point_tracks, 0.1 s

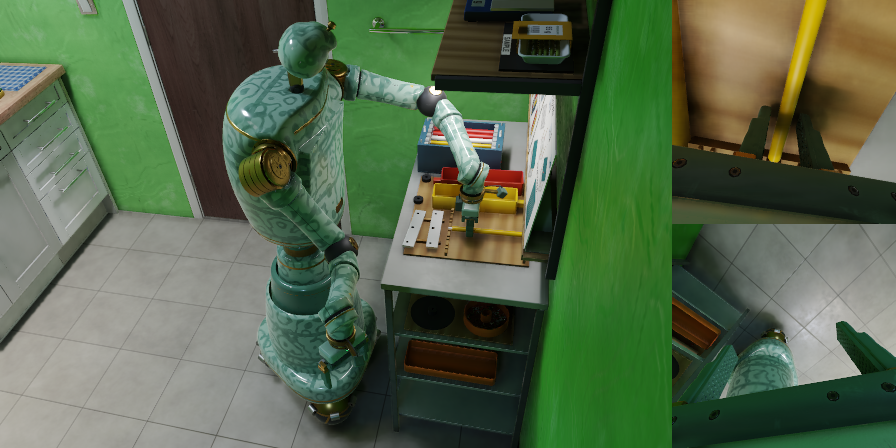R 26 365 1506, 10 75 65, -76 48 -44, 110. L 404 14 1801, 11 75 66, -24 66 -71, 30. Base. Camera 1255, -10 -75 -65
0: (340.8, 338.2, 1.427)
1: (364.2, 353.1, 1.534)
2: (325.4, 383.5, 1.477)
10: (470.8, 196.9, 1.722)
11: (468.4, 233.3, 1.784)
12: (469.8, 222.3, 1.819)
base: (0.000, 0.000, 0.000)

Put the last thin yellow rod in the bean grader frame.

0: (340.7, 338.2, 1.427)
1: (364.2, 353.0, 1.534)
2: (325.4, 383.5, 1.477)
10: (470.8, 196.8, 1.722)
11: (468.7, 230.9, 1.791)
12: (469.5, 224.6, 1.811)
